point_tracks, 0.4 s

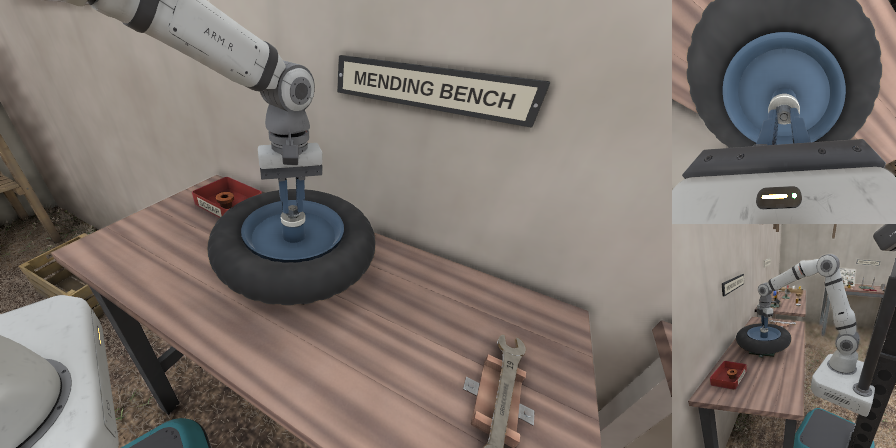R -87 -37 631, -4 82 58, -97 10 -21, 18. Base. Camera 507, 4 -82 -58
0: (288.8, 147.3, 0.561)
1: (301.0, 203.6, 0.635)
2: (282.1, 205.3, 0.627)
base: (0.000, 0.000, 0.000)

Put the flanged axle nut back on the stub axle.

0: (289.0, 147.8, 0.563)
1: (295.2, 206.8, 0.626)
2: (288.4, 202.9, 0.637)
